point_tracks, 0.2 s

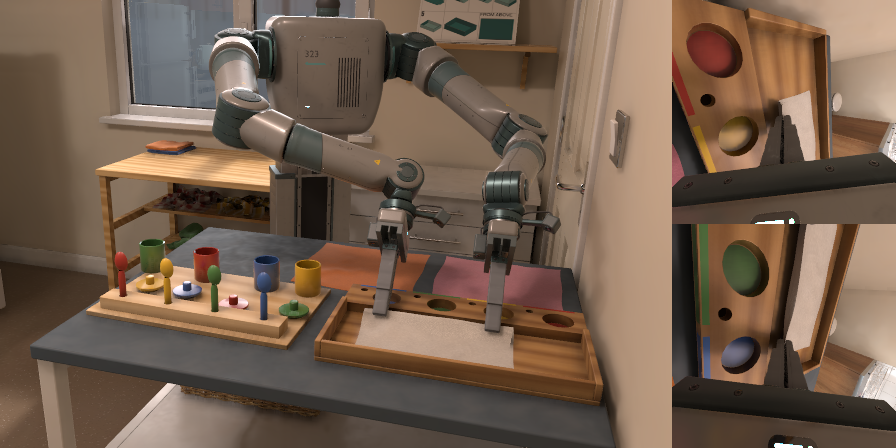R 78 149 1095, -19 89 -41, -16 -44 -88, 2. L 260 169 1048, -19 89 -41, -16 -44 -88, 2. Base. Camera 505, 3 -95 -30
0: (390.5, 245.9, 1.145)
1: (380.4, 310.6, 1.105)
2: (379.3, 306.6, 1.086)
10: (497.9, 258.7, 1.098)
11: (492.0, 322.7, 1.039)
12: (491.2, 326.7, 1.058)
base: (0.000, 0.000, 0.000)

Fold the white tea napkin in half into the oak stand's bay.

0: (390.5, 245.5, 1.143)
1: (380.7, 311.5, 1.109)
2: (378.9, 305.0, 1.078)
10: (497.8, 258.4, 1.096)
11: (492.4, 321.4, 1.031)
12: (491.2, 327.7, 1.062)
